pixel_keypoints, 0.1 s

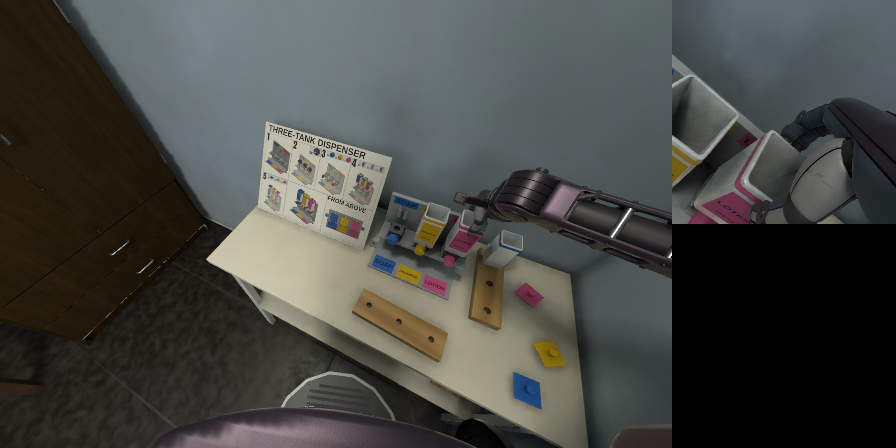R 314 -5 549, 1 62 79, 44 -71 55, 47, tips 12 8 105, 20 68 105, 5 68 105, -9 36 47, -18 35 43. Base. Head 7 52. Camera 669, 0 -61 -79

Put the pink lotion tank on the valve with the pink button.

R661441516632511521635487506t502524496i499488498m500487497r500500500l500500500
